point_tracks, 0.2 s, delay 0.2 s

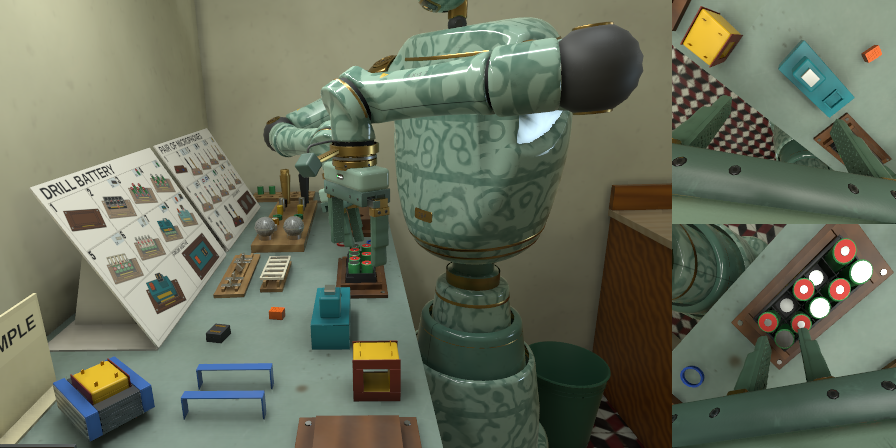R 38 31 1037, 23 96 14, -54 25 -81, 31. L 31 31 720, 4 96 29, -47 -24 85, 110. Base. Camera 1198, -3 -96 -29
0: (340.0, 183.1, 1.020)
1: (358.6, 234.4, 1.058)
2: (346.5, 240.8, 1.017)
10: (353.8, 164.3, 0.686)
11: (335.3, 233.0, 0.776)
12: (379.6, 257.0, 0.665)
base: (0.000, 0.000, 0.000)

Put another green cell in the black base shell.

0: (339.9, 181.3, 1.019)
1: (359.1, 232.4, 1.058)
2: (345.8, 239.4, 1.013)
10: (357.5, 166.2, 0.684)
11: (338.5, 234.7, 0.774)
12: (383.5, 259.1, 0.664)
